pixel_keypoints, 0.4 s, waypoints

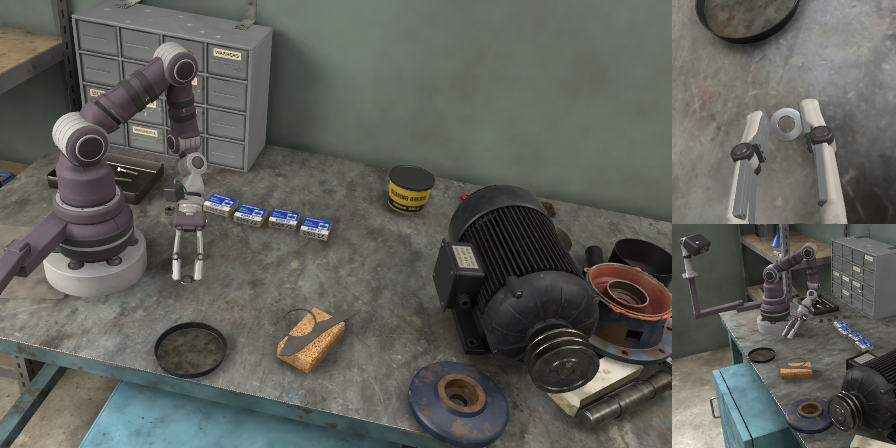R -255 81 1024, 1 98 -21, -98 -3 -17, 22. Camera 711, 12 -82 -56

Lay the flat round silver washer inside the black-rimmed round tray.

R359517422362628418349628421
